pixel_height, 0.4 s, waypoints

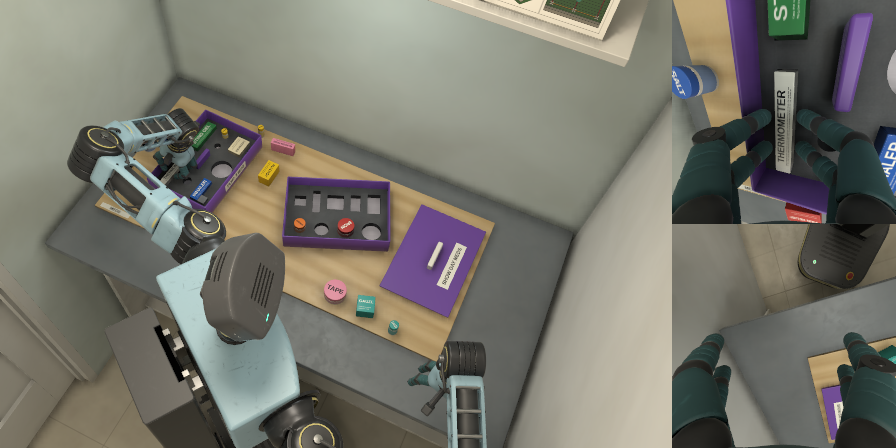R 266 1355 401, 0 100 0, -75 0 66, 112, tips 19 -66 131, 19 66 131, -19 66 131, -19 -66 131. L -391 1500 1070, -24 96 14, 84 28 -46, 24, tips 19 20 131, 19 -20 131, -19 -20 130, -19 20 131. Base. Camera 1555, 3 86 51, 100 -3 0

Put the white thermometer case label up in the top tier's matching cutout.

R441395201500500500500 L174162074499500499501t500500501i500498500m500498500r500500500 B500500500
